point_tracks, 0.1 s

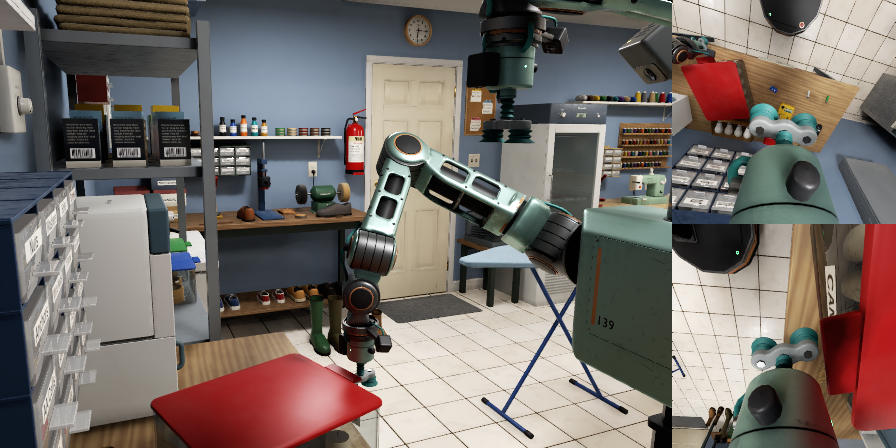R 47 315 1016, 1 98 18, -76 12 -63, 40. L 196 -95 610, 0 98 18, 36 17 -92, 40. Camera 583, 0 -98 -18
0: (359.7, 327.0, 0.994)
1: (370.7, 381.1, 1.035)
2: (347.8, 390.9, 0.997)
10: (510.8, 33.0, 0.589)
11: (522.0, 142.1, 0.583)
12: (487.9, 140.8, 0.638)

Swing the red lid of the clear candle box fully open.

0: (355.7, 325.6, 0.985)
1: (366.8, 380.3, 1.026)
2: (343.6, 390.1, 0.988)
10: (510.9, 33.1, 0.589)
11: (522.1, 142.2, 0.583)
12: (488.0, 140.9, 0.638)
